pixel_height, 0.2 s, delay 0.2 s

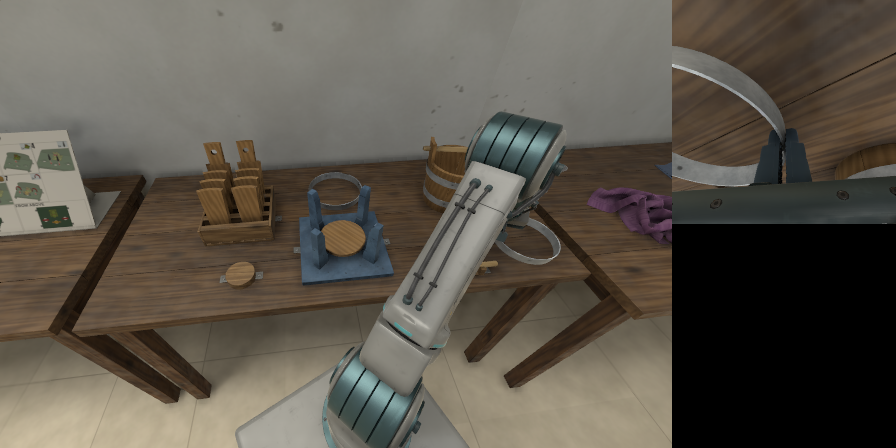R 486 625 599, 24 91 34, -92 10 39, 4. Base. Camera 678, 0 71 70, 100 0 0

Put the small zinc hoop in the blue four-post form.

R477213116500498500496 B500500500
